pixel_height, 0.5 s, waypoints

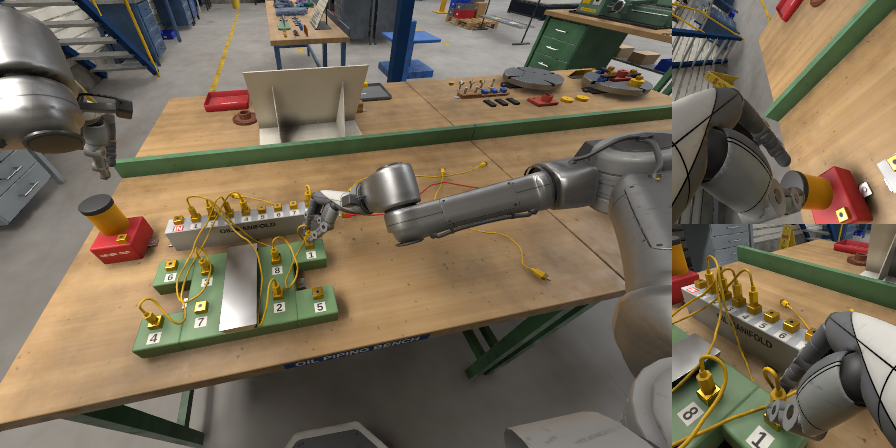R -60 455 408, -47 85 -26, -54 -4 84, 0, tips 17 39 134, 17 62 136, 7 48 67, -11 47 60. L -433 285 428, -29 95 -10, 33 0 -95, 13, tips 15 -30 134, 17 -71 135, 7 -47 80, -11 -43 71. Base. Head -9 46. Camera 538, 0 72 69, 100 0 0

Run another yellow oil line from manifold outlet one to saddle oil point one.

R309237068500500500500t510536481i508462479m500501500r500500500 L107164253500500500501t500500500i499501500m500500500r500501500 B500500500
